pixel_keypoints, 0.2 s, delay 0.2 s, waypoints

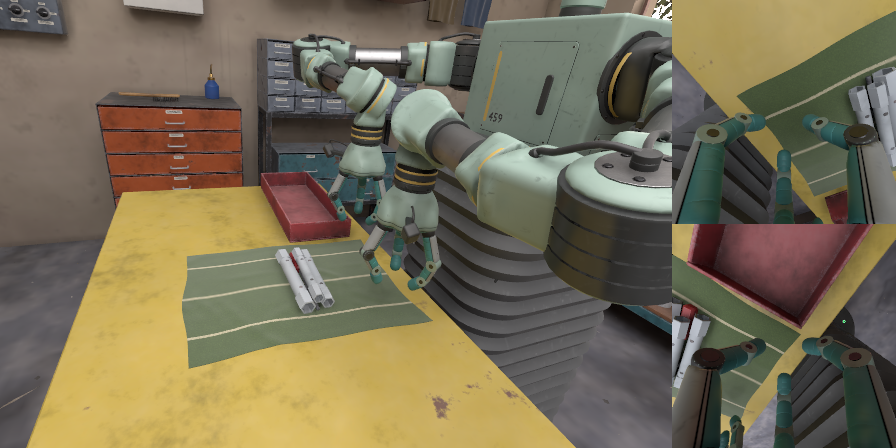R 45 -22 762, -8 90 43, 93 -8 36, 48, tips 0 -32 147, 28 16 146, -27 16 147. L 98 80 591, -10 90 42, -93 6 -36, 49, tips 0 32 146, 28 -16 146, -28 -16 146. Base. Camera 373, 8 -90 -42

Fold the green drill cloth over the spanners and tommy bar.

R527416503505499500536496503i500500500m500500499 L588477489554582489592574492t500500500i500500500m500500500 B500501500
